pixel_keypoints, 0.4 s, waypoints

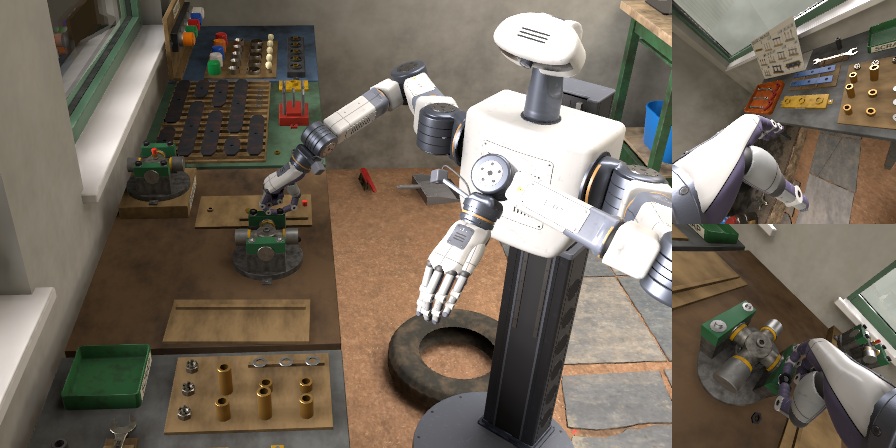R -143 -25 1922, -1 85 52, -98 9 -15, 4, tips 15 34 106, 19 62 108, 7 44 67, -10 40 59, -21 40 54. L 186 124 1299, -1 85 53, 66 -39 64, 96, tips 15 12 123, 21 -106 124, 4 -106 125, -13 -107 122, -28 -104 102. Base. Camera 1085, 1 -85 -52

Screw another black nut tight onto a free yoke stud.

R442422502447484501441484503t506521487i504477485m500501497r500501498l500501498 L612518500 B500500500
